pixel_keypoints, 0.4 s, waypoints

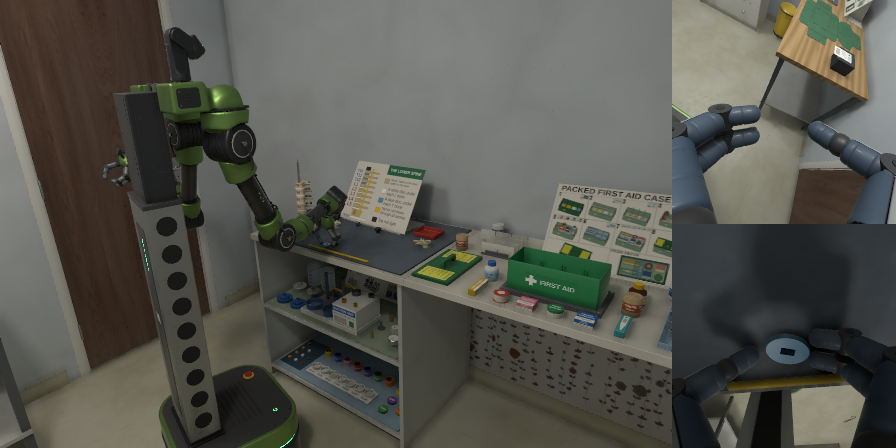R -40 93 1917, 6 95 32, 74 18 -65, 43, tips 0 -31 129, 12 30 131, -12 30 131. L -949 -176 1884, -50 78 -38, -86 -36 37, 42, tips 0 30 130, 12 -28 130, -12 -29 131. Base. Camera 1507, -6 -95 -32

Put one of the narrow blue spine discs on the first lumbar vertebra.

R488491500486530496493533504t500509501i500493500m500493500 L293404500268431501280440499t500500500i500500500m500500500 B500500500
